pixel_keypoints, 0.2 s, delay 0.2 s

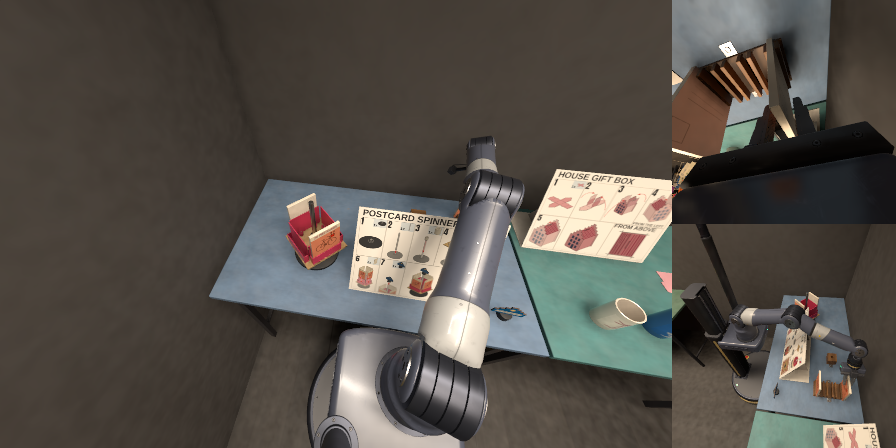R 543 -102 879, 39 61 69, 17 -79 60, 28. Base. Head 10 53. Camera 772, 0 -60 -80

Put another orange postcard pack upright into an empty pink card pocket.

R641423500640462507638455494 B500500500
